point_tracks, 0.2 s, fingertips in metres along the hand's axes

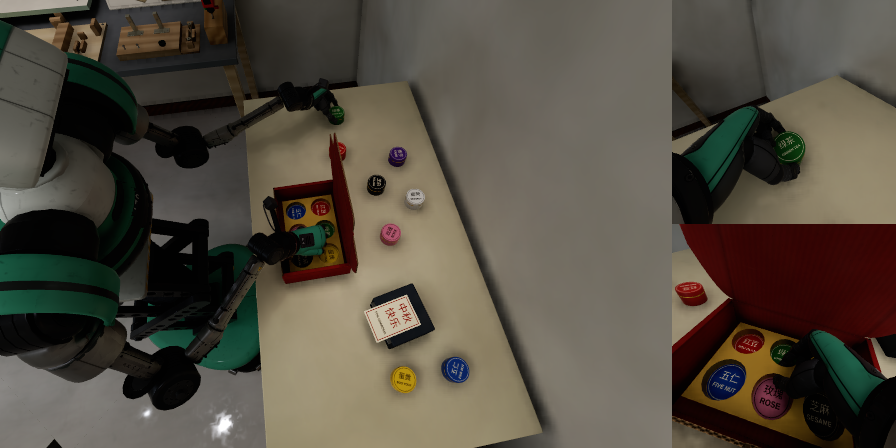R -68 24 914, -7 -2 100, 99 -12 6, 4, tips 15 33 125, 16 60 126, 6 44 65, -10 42 57, -21 41 52. L -3 -384 1100, 56 40 72, -7 89 -44, 34, tips 15 -13 124, 15 -80 126, 6 -44 74, -10 -40 66, -22 -39 60. Base. Camera 854, 1 -44 -90
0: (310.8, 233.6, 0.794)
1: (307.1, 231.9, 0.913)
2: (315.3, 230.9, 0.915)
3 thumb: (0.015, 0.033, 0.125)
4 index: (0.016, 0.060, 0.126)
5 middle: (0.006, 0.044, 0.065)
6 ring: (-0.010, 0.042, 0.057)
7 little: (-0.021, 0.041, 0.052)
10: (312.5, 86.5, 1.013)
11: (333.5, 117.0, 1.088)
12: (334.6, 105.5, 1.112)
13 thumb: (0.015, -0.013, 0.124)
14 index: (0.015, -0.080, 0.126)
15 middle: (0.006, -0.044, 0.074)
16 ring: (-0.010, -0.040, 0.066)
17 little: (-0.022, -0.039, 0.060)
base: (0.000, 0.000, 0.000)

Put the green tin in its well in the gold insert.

0: (310.8, 233.2, 0.793)
1: (306.6, 231.7, 0.911)
2: (315.8, 230.6, 0.913)
3 thumb: (0.015, 0.031, 0.124)
4 index: (0.016, 0.061, 0.126)
5 middle: (0.006, 0.044, 0.064)
10: (312.5, 86.3, 1.013)
11: (333.6, 115.1, 1.091)
12: (334.4, 107.0, 1.107)
13 thumb: (0.016, -0.028, 0.122)
14 index: (0.016, -0.066, 0.124)
15 middle: (0.006, -0.044, 0.071)
16 ring: (-0.010, -0.040, 0.064)
17 little: (-0.021, -0.039, 0.057)
